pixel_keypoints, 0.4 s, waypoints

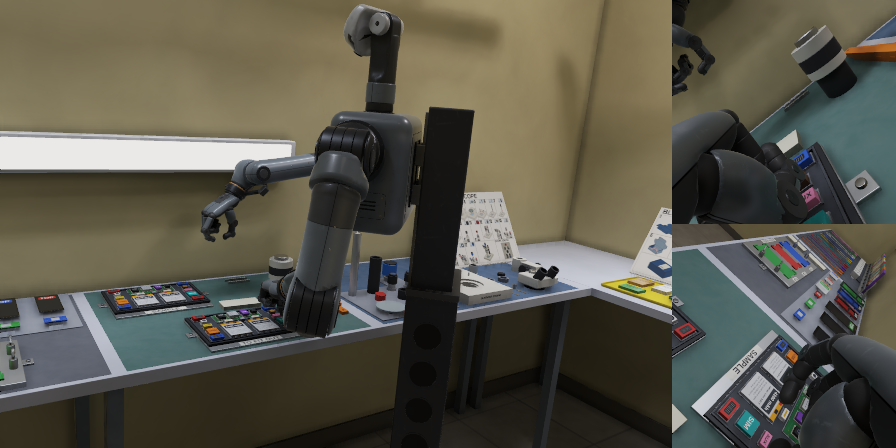R -339 47 1641, -8 97 21, -76 8 -65, 16, tips 17 24 107, 26 69 109, 6 44 74, -13 40 67. L -165 233 1515, -27 82 51, 46 58 -67, 0, tips 36 -63 79, 21 -15 92, 6 -44 75, -13 -40 67. Base. Camera 588, 8 -97 -21

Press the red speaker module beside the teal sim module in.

R383462500389522502375524498t500500500i501500500m500500500r500500500 L448586501439641501436634501t492521509i502468524m500500500r500500500 B500500500
